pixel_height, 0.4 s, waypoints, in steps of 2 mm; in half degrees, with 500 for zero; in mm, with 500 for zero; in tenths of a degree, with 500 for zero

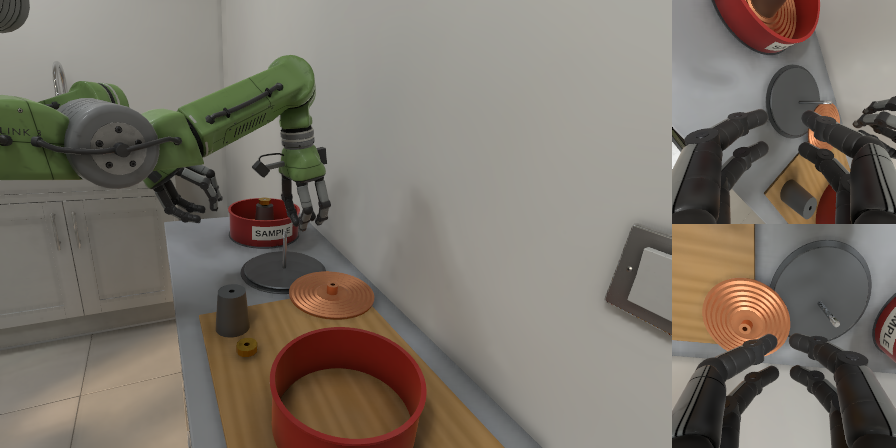R -38 265 707, 14 99 9, -54 0 84, 11, tips 19 -14 146, 18 13 147, -18 13 147, -18 -13 147. L -249 266 740, 62 75 21, 78 -62 -12, 32, tips 18 24 146, 18 -24 146, -18 -24 146, -18 24 146. Base. Camera 1293, 3 36 93, 100 -7 0

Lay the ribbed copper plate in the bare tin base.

R340263476501491499525t500488500i500513500m500511500r500489500 L205206514500500500501t500500500i500500500m500500500r500500500 B500500500
